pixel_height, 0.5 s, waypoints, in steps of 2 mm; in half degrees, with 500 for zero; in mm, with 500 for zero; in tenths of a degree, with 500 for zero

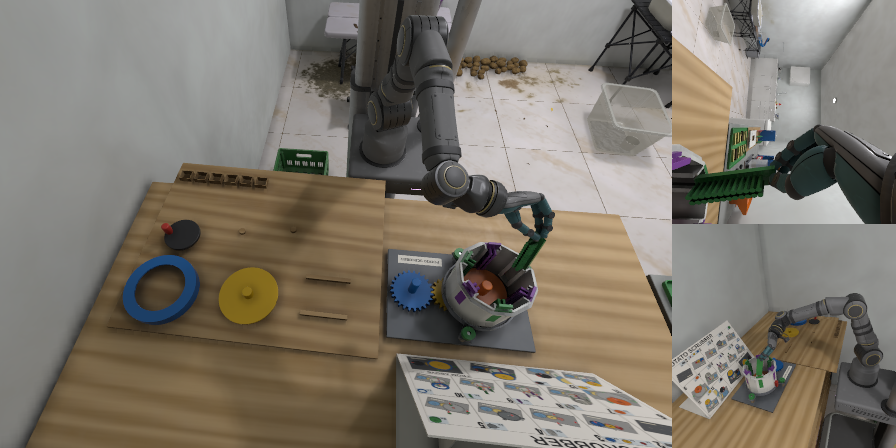R 381 536 314, 57 61 -55, 82 -36 45, 0, tips 12 31 104, 20 43 105, 6 42 105. Base. Camera 1621, 0 85 53, 100 0 0

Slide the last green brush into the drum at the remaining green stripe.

R538230540t503512496i498492497m499493496
